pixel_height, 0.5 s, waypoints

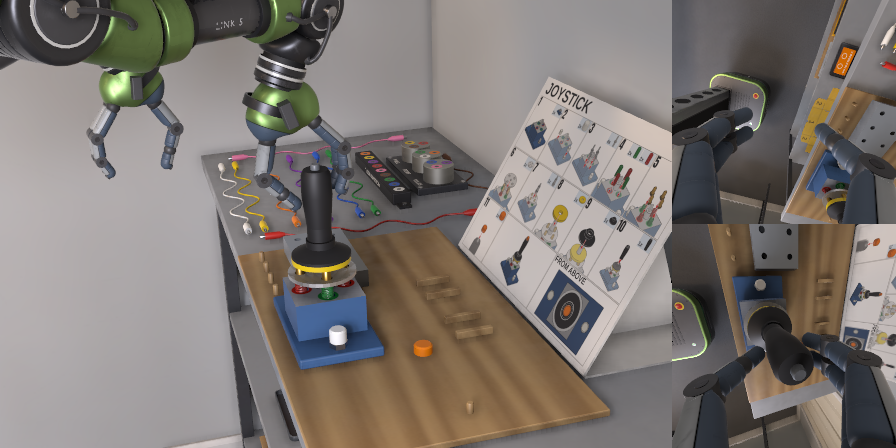R -49 392 1090, 29 96 8, 92 -30 27, 42, tips 0 -30 145, 12 28 147, -12 31 147. L -312 400 1271, -6 100 -3, 91 7 40, 68, tips 0 43 145, 12 -42 146, -12 -42 147. Base. Camera 601, -2 37 93, 100 6 0

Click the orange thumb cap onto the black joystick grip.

R312176227500500500502t500499501i500502500m500500499 L136161201500500500501t500500500i500500500m500499500 B500500500
